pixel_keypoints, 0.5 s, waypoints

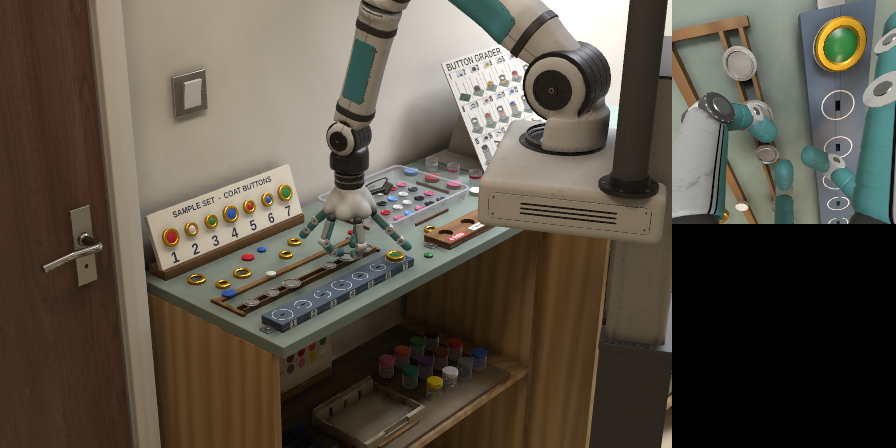R 29 59 2154, 1 91 40, -29 39 -87, 32, tips 0 -23 131, 111 -36 131, 14 20 131, -14 20 131, -111 -36 130. Base. Camera 955, -1 -92 -40

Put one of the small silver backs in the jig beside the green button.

R491471499490544501493561497t500498502i502499498m501501501r499501501l498499498 B500500500
